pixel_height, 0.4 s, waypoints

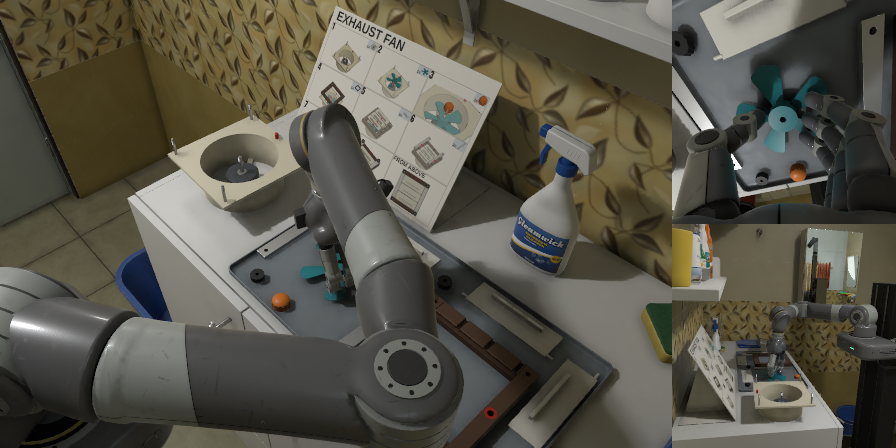R -5 772 676, 6 100 6, 35 4 -94, 49, tips 0 -37 176, 30 35 178, 0 35 178, -30 34 177. Camera 809, -1 71 70, 100 2 0

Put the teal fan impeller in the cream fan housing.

R339260035501499499476t500508500i500491500m500492500r500492500
